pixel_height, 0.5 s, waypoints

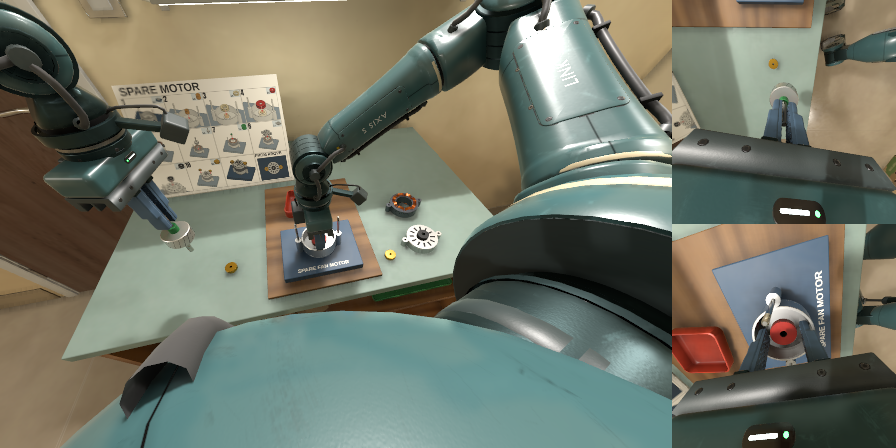R -40 416 310, 0 100 1, 22 1 -98, 42. L -263 257 228, 0 100 0, 0 0 -100, 7. Base. Head -29 50. Camera 480, 0 76 64, 100 0 0

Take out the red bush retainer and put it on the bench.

R317235072500500500458 L162217224500500500493 E500500
